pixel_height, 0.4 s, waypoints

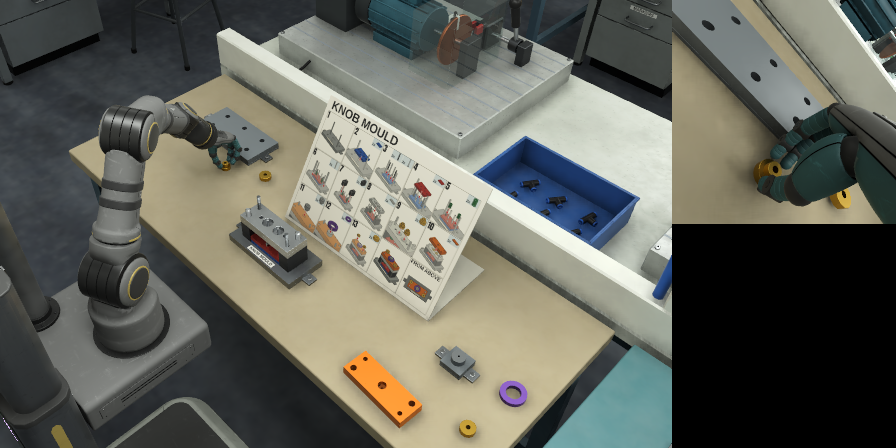R -268 1130 1324, 0 100 0, 72 0 70, 18, tips 13 25 105, 18 55 105, 3 56 106. Base. Camera 1151, 0 71 70, 100 0 0

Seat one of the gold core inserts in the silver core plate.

R224161021500500500490t501506499i501496500m500495500 B500500500
